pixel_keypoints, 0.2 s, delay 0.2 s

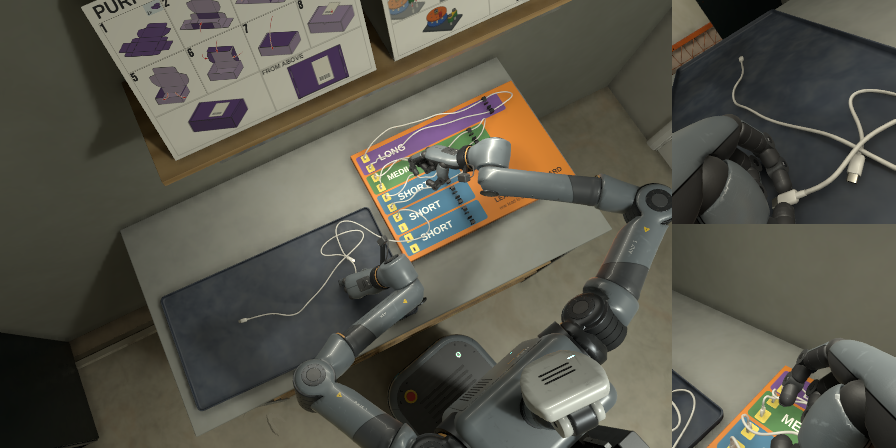R 229 -119 1416, -33 58 75, -66 -71 26, 13, tips 17 26 108, 26 67 109, 6 44 75, -13 40 67. L 59 164 1522, 3 12 99, 93 -37 2, 1, tips 18 -33 108, 25 -56 109, 6 -44 75, -13 -40 66. Base. Camera 1508, -5 -29 -96

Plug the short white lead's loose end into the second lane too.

R606386500590439499579423501t500501500i500500500m500500500r500500499 L520583500522583500517585500t502488494i499510494m500500495r500500495 B500500500
